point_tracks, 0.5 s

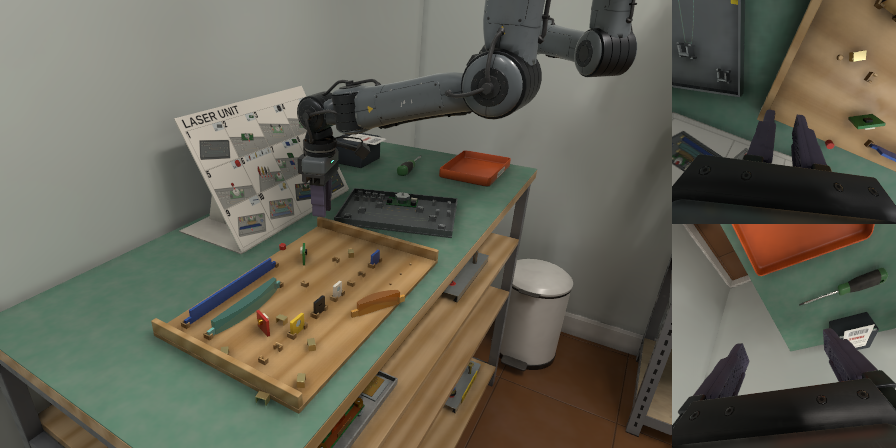R 387 -382 1453, -36 65 67, -65 34 -68, 94. L -31 -35 1052, 1 90 44, -30 42 -85, 24. Base. Camera 499, 0 -90 -44
0: (487.3, 60.2, 1.373)
1: (473.3, 92.4, 1.492)
2: (455.3, 98.5, 1.414)
10: (319.4, 153.5, 0.999)
11: (317.4, 210.8, 1.033)
12: (324.0, 202.8, 1.071)
base: (0.000, 0.000, 0.000)

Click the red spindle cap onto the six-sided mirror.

0: (487.3, 60.2, 1.373)
1: (473.2, 92.4, 1.492)
2: (455.3, 98.5, 1.414)
10: (280.0, 166.3, 0.942)
11: (278.6, 226.5, 0.976)
12: (287.3, 217.7, 1.013)
